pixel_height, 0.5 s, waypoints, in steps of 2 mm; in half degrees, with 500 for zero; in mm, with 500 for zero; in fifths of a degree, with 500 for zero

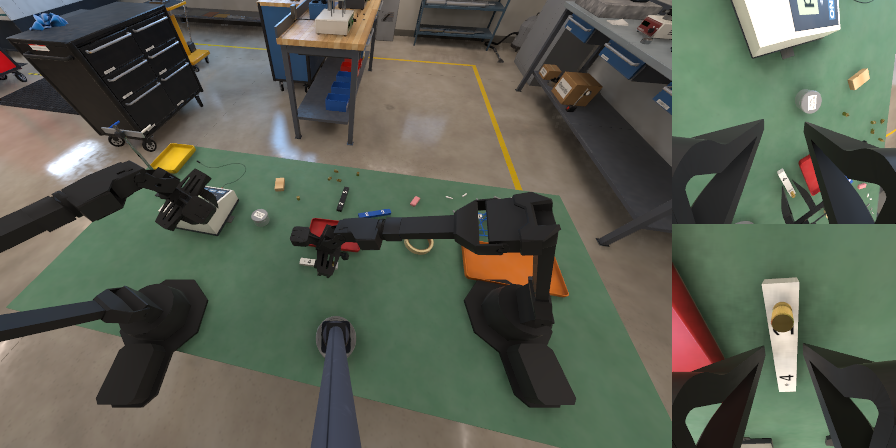R -50 641 304, -34 94 4, -13 0 -99, 34. L -338 479 374, 17 94 30, 50 -35 79, 36. Head 0 55. Camera 1508, 0 82 57, 100 0 0

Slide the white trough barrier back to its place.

R319261433500500500480 L210211514500500500499
